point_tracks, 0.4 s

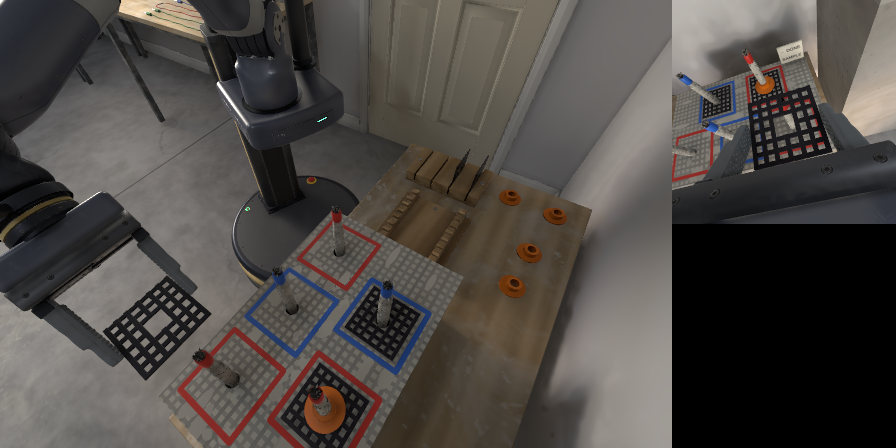R -189 94 322, 65 73 20, -60 66 -46, 78. Base. Camera 609, -6 -61 -79
0: (51.7, 229.7, 0.298)
1: (188.4, 280.1, 0.344)
2: (104.6, 356.4, 0.299)
base: (0.000, 0.000, 0.000)

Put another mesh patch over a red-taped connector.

0: (90.8, 258.4, 0.294)
1: (221.2, 308.2, 0.338)
2: (147.0, 383.6, 0.297)
